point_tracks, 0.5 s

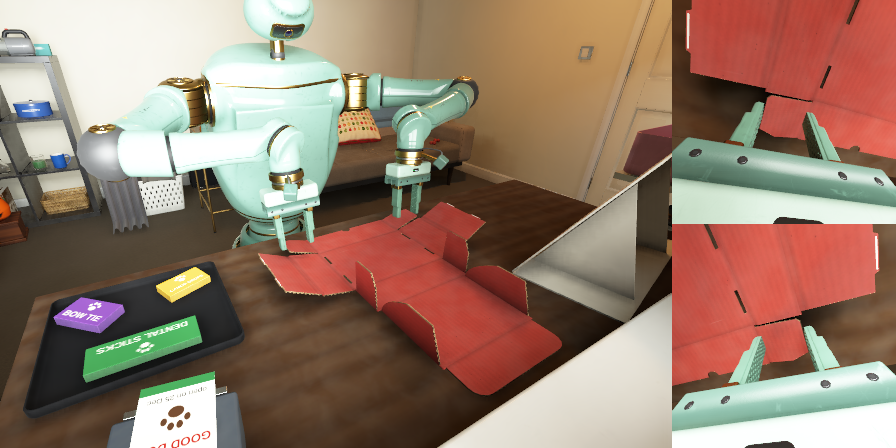R -85 34 750, 10 92 39, -90 24 -35, 52. L 177 -35 885, 0 94 33, -83 19 -53, 52. Base. Camera 404, 0 -89 -45
0: (287.1, 185.4, 0.703)
1: (310.9, 234.6, 0.762)
2: (279.5, 243.3, 0.737)
10: (407.9, 162.0, 0.845)
11: (394.3, 211.7, 0.866)
12: (414.6, 207.0, 0.904)
base: (0.000, 0.000, 0.000)

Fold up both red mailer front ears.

0: (279.2, 191.9, 0.702)
1: (310.6, 235.7, 0.765)
2: (281.3, 248.6, 0.745)
10: (412.7, 165.8, 0.859)
11: (393.7, 213.0, 0.868)
12: (412.8, 212.6, 0.909)
